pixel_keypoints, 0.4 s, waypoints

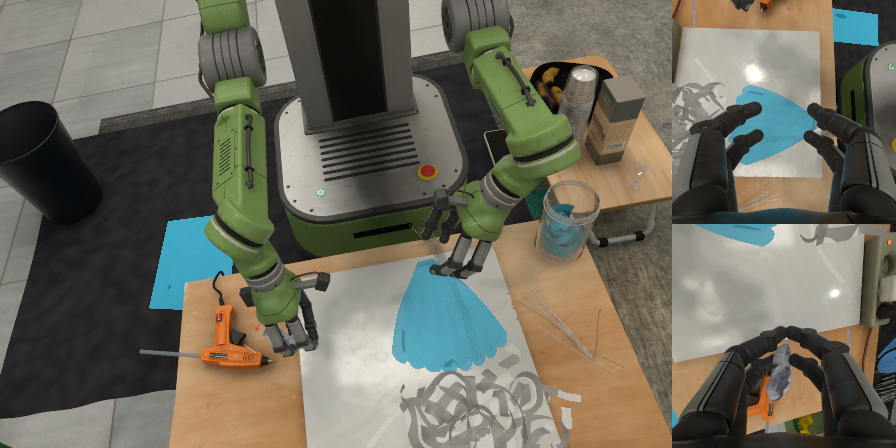R -56 190 919, 31 73 61, -3 65 -76, 0, tips 18 -3 148, 18 9 148, -18 13 147, -18 -13 146. L 172 46 906, -40 59 71, -11 -79 60, 50, tips 18 33 147, 18 -33 147, -18 -33 147, -18 33 147. Camera 949, -15 -58 -80

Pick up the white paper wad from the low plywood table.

R450578493477638499485649496t500505498i500493497m500496499r500503499 L646474501598513502608569499t500501500i500500500m500500500r500500500
